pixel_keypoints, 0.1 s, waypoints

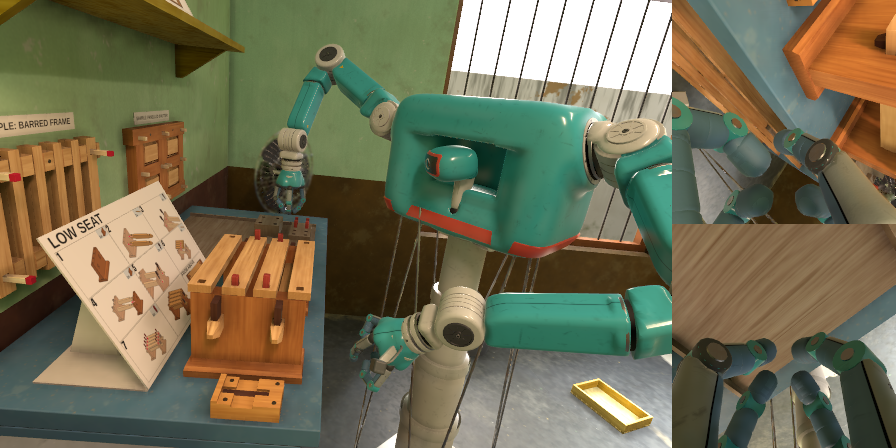R -147 -46 1213, -9 95 31, 99 6 9, 19, tips 0 -16 123, 16 0 123, 0 16 123, -16 0 123. L 35 234 680, -68 46 57, -73 -47 -49, 6, tips 0 0 123, 19 0 91, 0 -19 91, -19 0 91. Base. Camera 505, 10 -95 -31

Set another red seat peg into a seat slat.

R456423566447476562462476564t500501499i499500499m500499500r500500500 L572666500515693502523699498t500500501i499500501m500499500r501500501 B500500500
